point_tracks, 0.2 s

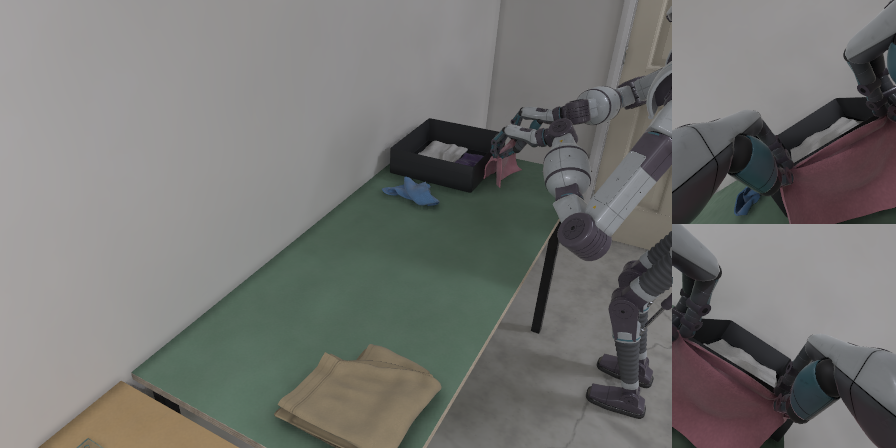R 706 -352 2346, -42 59 69, -73 -67 12, 0, tips 22 41 154, 30 60 154, 4 56 152. L 606 -263 2202, -43 59 69, 73 67 -12, 0, tips 23 -46 153, 30 -66 156, 6 -63 155. Base. Camera 1905, -2 -85 -52
0: (533.4, 112.2, 2.263)
1: (515.6, 135.6, 2.345)
2: (511.7, 132.3, 2.347)
3: (0.022, 0.041, 0.154)
4: (0.030, 0.060, 0.154)
5: (0.004, 0.056, 0.152)
10: (519.0, 129.7, 2.119)
11: (500.3, 153.9, 2.201)
12: (496.2, 150.4, 2.203)
13: (0.023, -0.046, 0.153)
14: (0.030, -0.066, 0.156)
15: (0.006, -0.063, 0.155)
base: (0.000, 0.000, 0.000)

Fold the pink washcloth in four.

0: (534.4, 113.9, 2.265)
1: (515.6, 136.4, 2.348)
2: (511.8, 133.0, 2.350)
3: (0.026, 0.081, 0.137)
4: (0.028, 0.037, 0.143)
5: (0.007, 0.048, 0.148)
10: (519.7, 131.6, 2.121)
11: (500.0, 154.9, 2.203)
12: (496.0, 151.2, 2.205)
13: (0.026, -0.083, 0.136)
14: (0.029, -0.040, 0.143)
15: (0.007, -0.052, 0.148)
